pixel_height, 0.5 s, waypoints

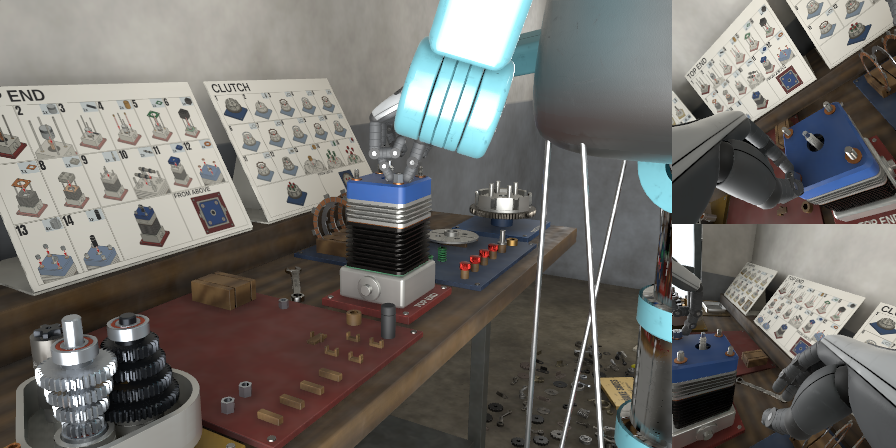R 133 129 1097, -14 86 -49, -98 -19 -5, 21, tips 15 29 125, 21 65 125, 4 65 125. L 88 138 885, 0 100 0, 96 0 -28, 2, tips 15 -35 125, 16 -61 126, 6 -44 74. Base. Camera 340, 0 23 97, 100 1 0

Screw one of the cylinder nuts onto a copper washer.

R412147210500500500499t501501500i500500500m500500500 L397172201500596500498t502485494i503516494m500500494 B500500500
